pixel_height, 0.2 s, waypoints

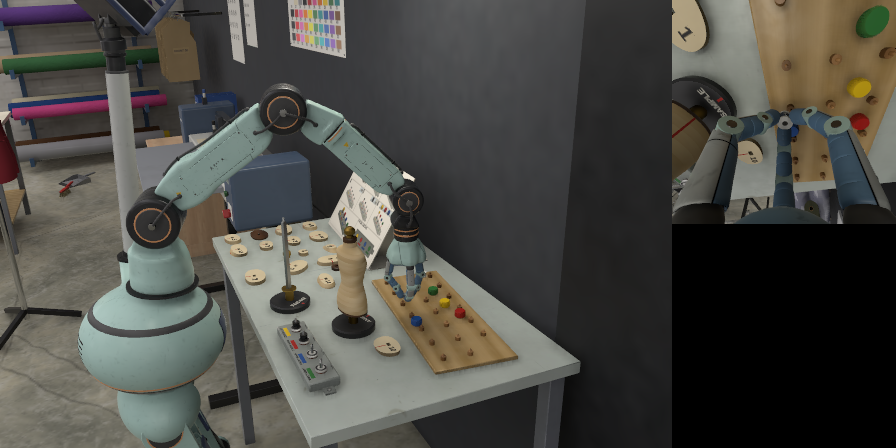R 141 710 1370, 0 100 0, 92 0 -38, 12, tips 0 -14 146, 13 8 146, -11 7 146. Base. Camera 782, -2 35 94, 100 5 0

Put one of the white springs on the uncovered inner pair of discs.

R411294092500495500488t500512494i484491491m515491490 B500500500
